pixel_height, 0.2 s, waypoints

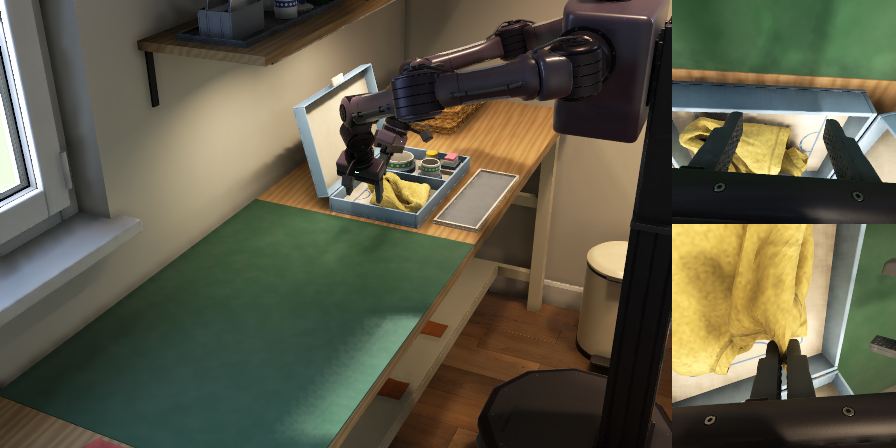R 88 877 1949, -37 90 -25, -37 -39 -85, 4. L 49 876 1843, 9 91 41, -90 -10 42, 70. Base. Camera 954, -1 46 89, 100 2 0

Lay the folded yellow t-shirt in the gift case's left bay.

R374178068502500500496 L363193078 B500500500
